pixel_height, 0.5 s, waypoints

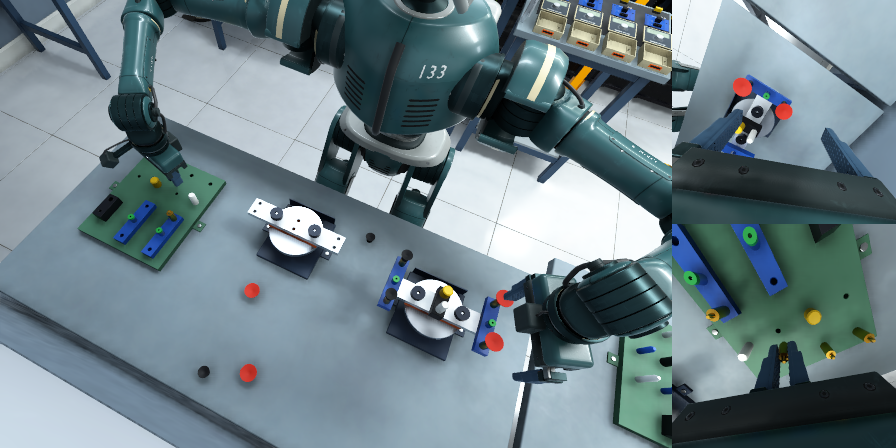R -337 698 470, -1 100 2, -77 -2 64, 12. L 310 541 97, 1 100 1, -11 1 -99, 110. Base. Camera 757, 5 89 46, 100 -6 0

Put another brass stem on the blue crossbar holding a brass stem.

R138222075500501501488 L517334216
